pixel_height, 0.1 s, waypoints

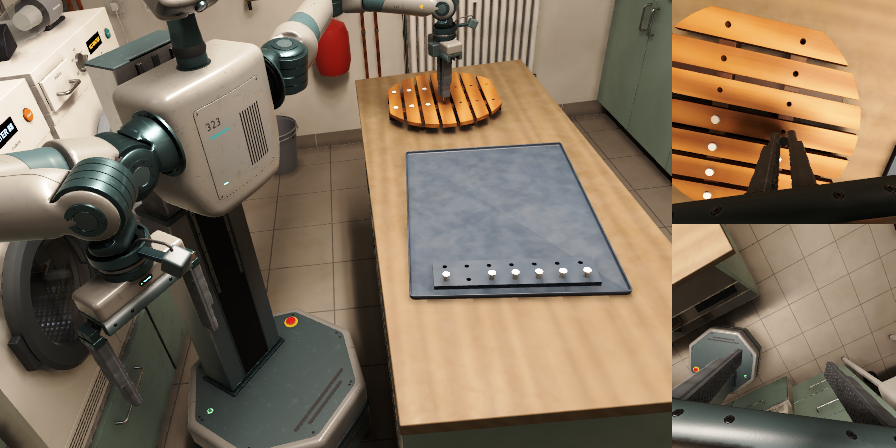R -289 548 463, 0 100 0, -56 0 -83, 128. L 246 715 1550, -1 100 -1, 31 0 -95, 14. Base. Camera 791, -7 60 79, 99 12 0

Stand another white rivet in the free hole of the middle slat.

R171356243 L443091073501500499486 B500500500
